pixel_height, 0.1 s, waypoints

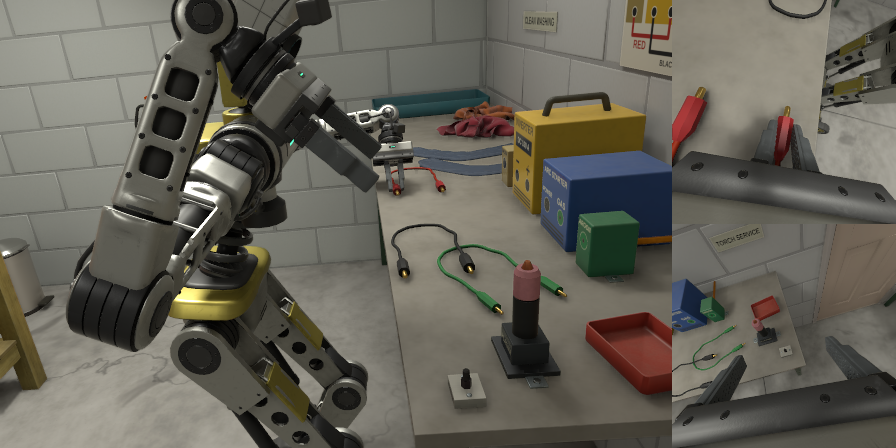R 18 148 544, 70 71 -7, -10 0 -100, 110. L 120 458 1382, 0 78 -63, -100 0 0, 20. Base. Camera 480, -4 37 93, 100 10 0

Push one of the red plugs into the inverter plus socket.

R365159332501499500500 L395178042500501499480 B500500500
